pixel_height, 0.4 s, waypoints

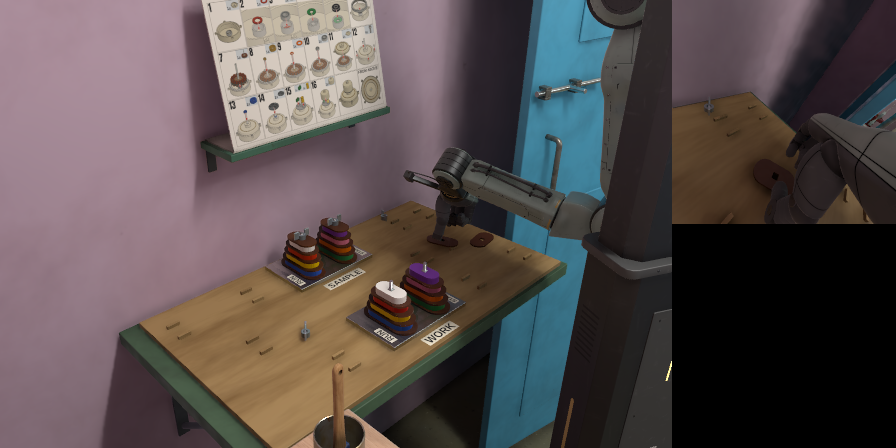R 254 729 1348, -12 99 8, 50 -1 87, 27, tips 22 24 129, 22 88 130, 8 53 90, -13 48 80. Base. Camera 777, -1 46 89, 100 2 0

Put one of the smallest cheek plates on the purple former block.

R443242016500500500501t500502500i500498500m500500500r500500500 B500500500
